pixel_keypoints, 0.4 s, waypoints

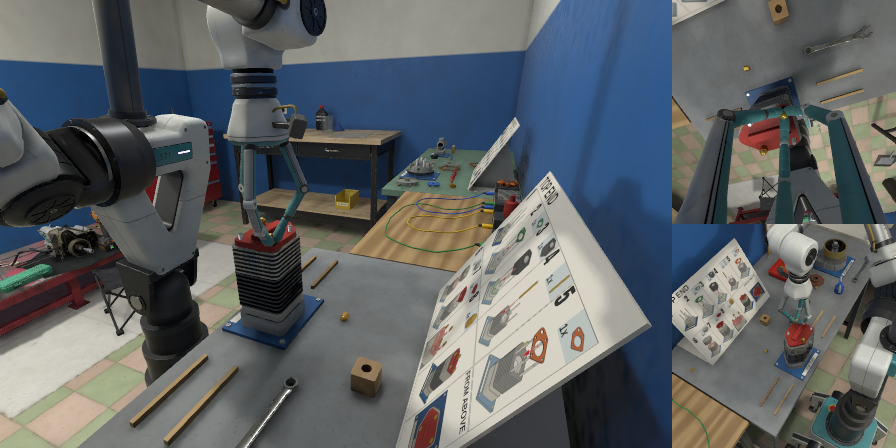R -102 20 529, 2 93 36, -95 13 -27, 2, tips 0 -8 198, 7 2 199, -6 4 199. Camera 392, -2 -93 -36

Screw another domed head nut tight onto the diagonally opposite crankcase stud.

R426402499440521478428515521t500509497i484493493m514489493
